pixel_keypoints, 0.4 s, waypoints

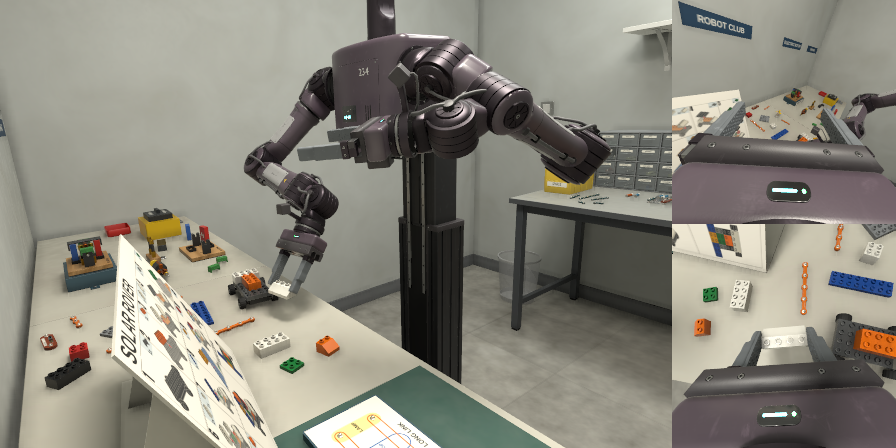R -116 133 941, -38 89 -25, -73 -13 67, 62. L -23 -130 691, -91 2 40, 36 -40 84, 110. Base. Camera 1233, -6 -97 -25

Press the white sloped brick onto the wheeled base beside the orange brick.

R444500551448572554420569518 L556368500499366500468395500
